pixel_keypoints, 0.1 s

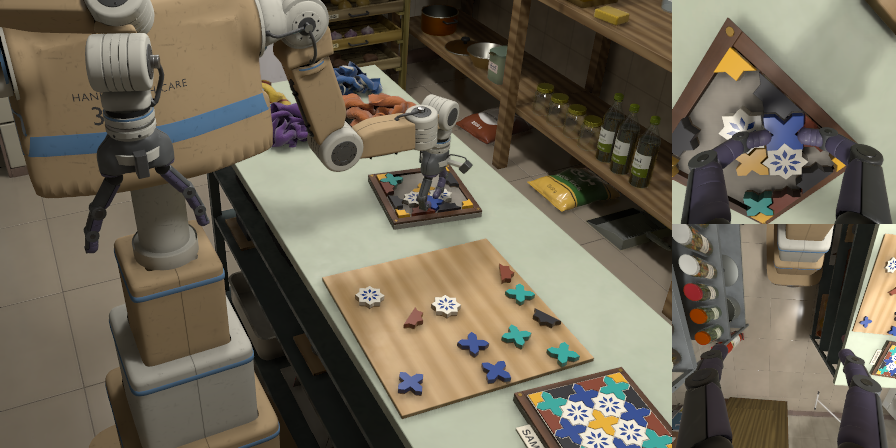R -247 7 1037, 0 82 58, 91 -24 34, 126, tips 0 -74 146, 0 74 147. L 223 -48 1832, 0 82 58, -52 49 -70, 27, tips 0 22 130, 0 -21 131. Base. Camera 1843, 0 -82 -58

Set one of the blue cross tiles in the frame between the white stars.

R300389500 L598400499589475498599459501t500504500i500496500 B500500500
